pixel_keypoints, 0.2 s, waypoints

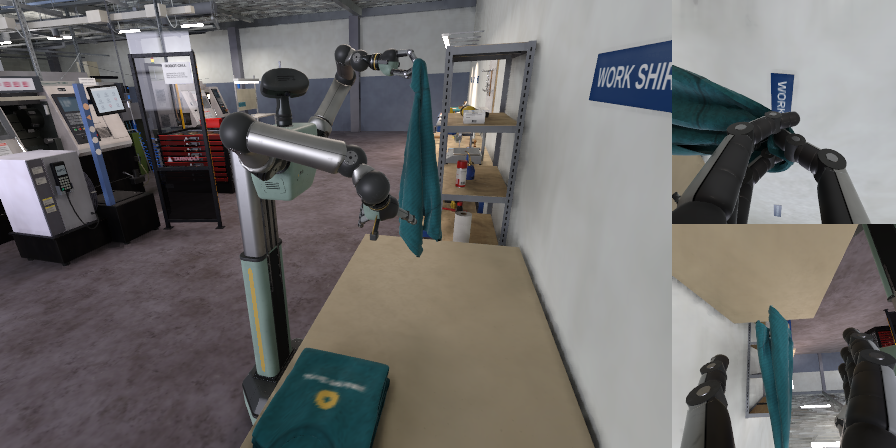R 146 -15 1023, 26 29 92, -95 -7 30, 126, tips 0 -75 145, 23 74 147, 0 74 147, -23 74 147. L 295 -570 1269, 87 25 -43, 5 -91 -42, 0, tips 0 -3 139, 23 7 140, 0 -18 149, -23 3 142. Base. Camera 822, -3 -93 -36

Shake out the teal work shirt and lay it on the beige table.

R543469500 L552258507582256499581265499t500484489i500500500m500528489r500506497 B500500500
